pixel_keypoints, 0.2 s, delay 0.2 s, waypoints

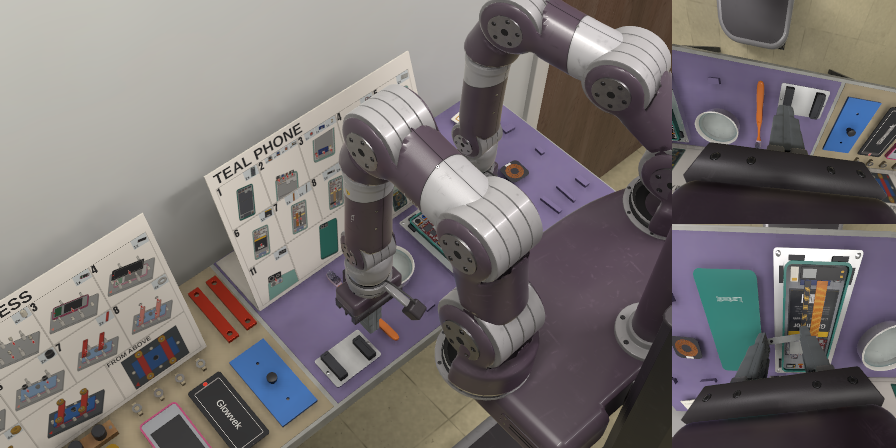R 237 -13 1678, 4 59 80, -63 64 -44, 44. L 54 158 1501, 4 59 81, -78 52 -34, 0. Base. Camera 1401, -4 -59 -81

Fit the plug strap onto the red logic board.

R611438499620488497596514502 L533586499528649500538639500 B501500500
